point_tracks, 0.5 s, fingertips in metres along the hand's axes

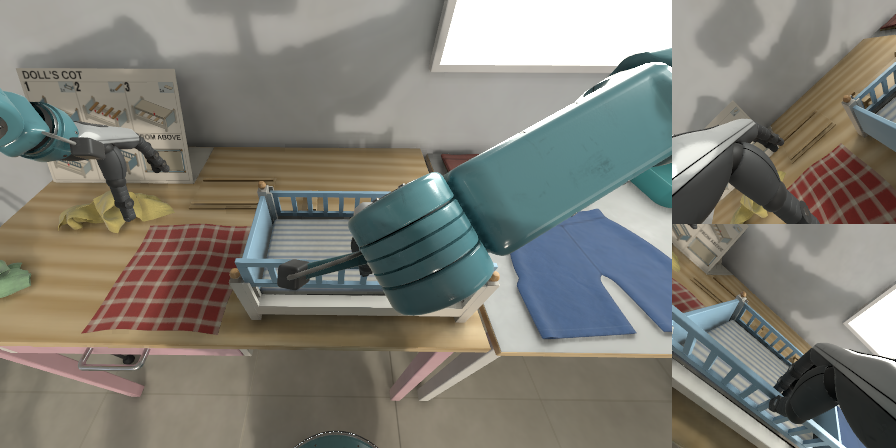R 42 55 385, 0 64 77, 7 -77 64, 2, tips 15 35 124, 21 52 125, 4 54 125. L -320 -61 446, 0 65 76, 1 76 -65, 96, tips 15 12 123, 21 -106 124, 4 -107 126. Base. Head 0 49. Camera 1299, 0 -66 -75
0: (373.5, 203.1, 0.292)
1: (363.9, 267.4, 0.378)
2: (363.9, 254.2, 0.392)
3 thumb: (0.015, 0.035, 0.124)
4 index: (0.021, 0.052, 0.125)
5 middle: (0.004, 0.054, 0.125)
10: (95.7, 119.1, 0.355)
11: (127.4, 212.1, 0.408)
12: (159.3, 165.8, 0.484)
13 thumb: (0.015, 0.012, 0.123)
14 index: (0.021, -0.106, 0.124)
15 middle: (0.004, -0.107, 0.126)
base: (0.000, 0.000, 0.000)
head: (-0.001, 0.849)

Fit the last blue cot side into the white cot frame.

0: (370.4, 217.7, 0.311)
1: (361.9, 275.1, 0.397)
2: (362.0, 263.6, 0.409)
3 thumb: (0.020, 0.062, 0.112)
4 index: (0.019, 0.031, 0.115)
5 middle: (0.005, 0.046, 0.121)
13 thumb: (0.015, 0.013, 0.124)
15 middle: (0.004, -0.106, 0.126)
